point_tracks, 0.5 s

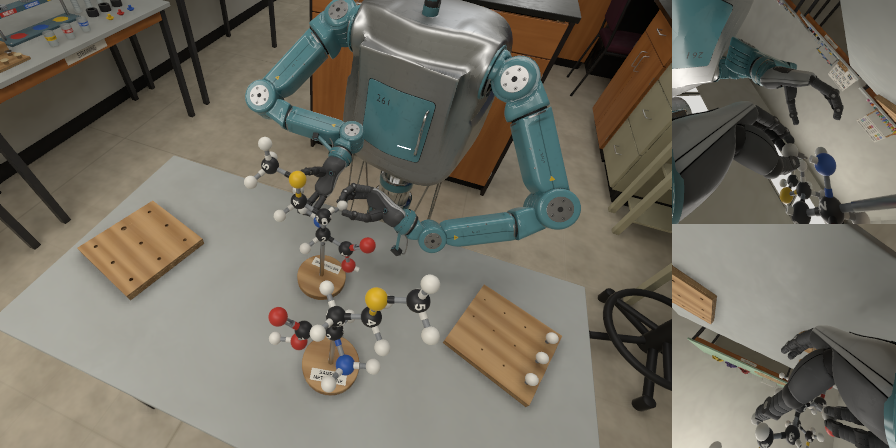R -80 -80 870, -54 36 -76, -5 89 46, 88, tips 15 -4 125, 24 98 126, 7 99 126. L 21 -43 820, -92 8 -39, 23 90 -36, 18, tips 15 -29 124, 24 -63 126, 6 -63 125. Base. Camera 779, 5 -64 -77
0: (329.8, 178.2, 0.961)
1: (303.4, 170.5, 0.845)
2: (303.0, 210.4, 0.895)
3: (0.015, -0.004, 0.125)
4: (0.024, 0.098, 0.126)
5: (0.007, 0.099, 0.126)
10: (387.8, 201.8, 0.866)
11: (346.1, 212.0, 0.813)
12: (342.2, 197.6, 0.827)
13: (0.015, -0.029, 0.124)
14: (0.024, -0.063, 0.126)
15: (0.006, -0.063, 0.125)
base: (0.000, 0.000, 0.000)

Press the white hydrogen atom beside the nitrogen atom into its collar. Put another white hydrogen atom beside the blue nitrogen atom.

0: (329.9, 178.2, 0.960)
1: (303.4, 170.5, 0.845)
2: (303.1, 210.4, 0.895)
3: (0.015, -0.005, 0.125)
4: (0.024, 0.098, 0.125)
10: (385.8, 202.9, 0.866)
11: (343.0, 210.4, 0.816)
12: (340.6, 201.5, 0.824)
13: (0.016, -0.038, 0.122)
14: (0.023, -0.058, 0.125)
15: (0.006, -0.060, 0.124)
